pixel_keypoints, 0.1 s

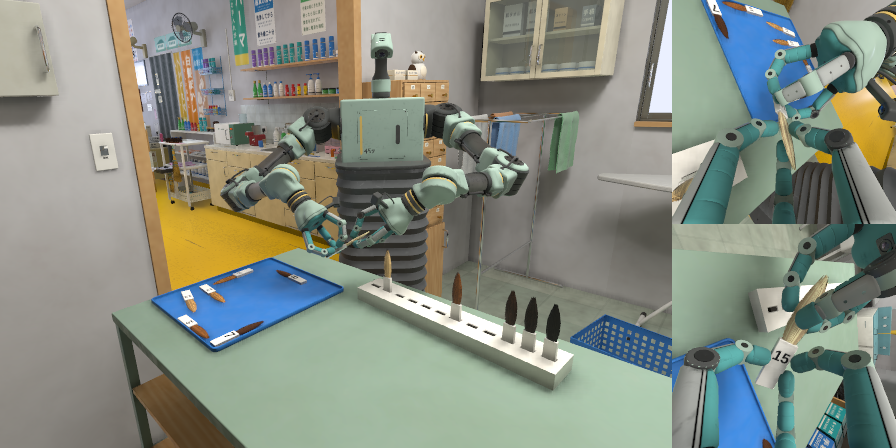R 6 67 1024, 61 75 -24, -13 -20 -97, 21, tips 0 -24 132, 12 10 130, -12 10 131. L 57 39 1032, -76 54 35, -51 -84 19, 15, tips 0 15 147, 14 -8 147, -14 -8 147. Base. Camera 487, -3 -96 -29

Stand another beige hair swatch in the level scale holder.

R473485500502539493500537507t500507496i498496498m503495497 L558484500517517499522530501t500494500i495502500m504503500 B500500500
